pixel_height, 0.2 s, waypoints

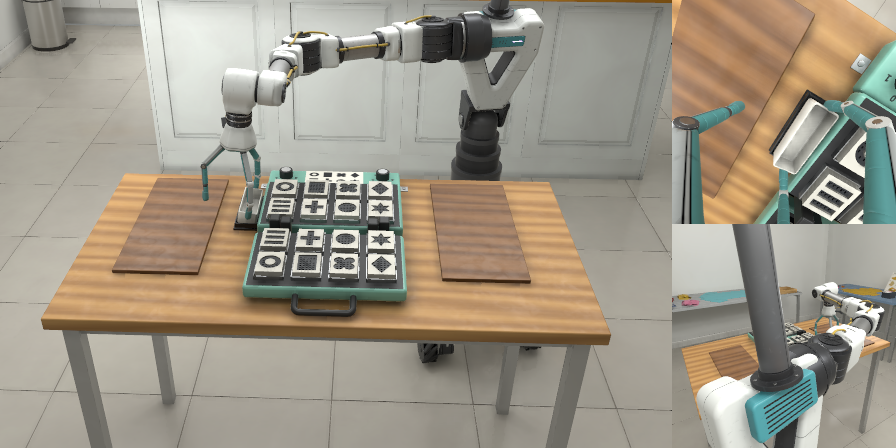R -241 931 1592, -9 100 -2, 99 9 -3, 136, tips 0 -73 200, 65 37 199, -65 37 199. Base. Camera 976, 0 53 85, 100 0 0

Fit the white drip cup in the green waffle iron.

R234201037500500491485t500500500i476496501m524496501
